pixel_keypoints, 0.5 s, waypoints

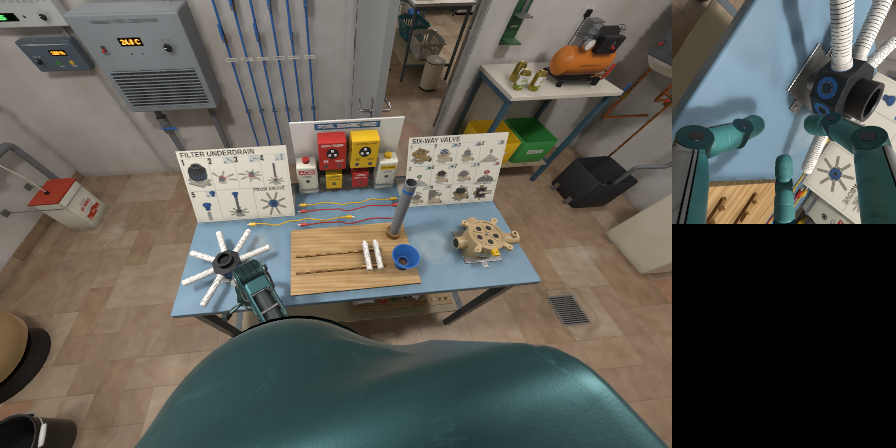R -285 200 808, -37 1 93, -17 -98 -5, 44, tips 0 -30 153, 27 15 153, -26 15 153. Base. Head -26 55. Camera 1711, 0 -57 -82

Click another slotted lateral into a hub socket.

R469580522475579531464552527i501501500m500500500 B500500500
